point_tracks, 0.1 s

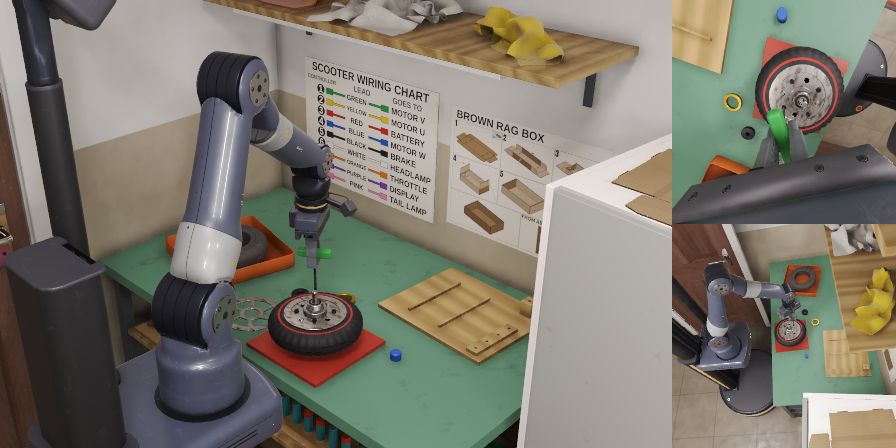R -46 73 1774, 1 89 46, -22 45 -87, 15. Base. Camera 1060, -1 -89 -45
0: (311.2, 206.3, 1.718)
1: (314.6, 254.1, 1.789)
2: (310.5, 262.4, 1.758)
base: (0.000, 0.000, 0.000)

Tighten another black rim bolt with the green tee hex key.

0: (311.4, 206.9, 1.717)
1: (311.2, 256.7, 1.781)
2: (313.8, 261.3, 1.764)
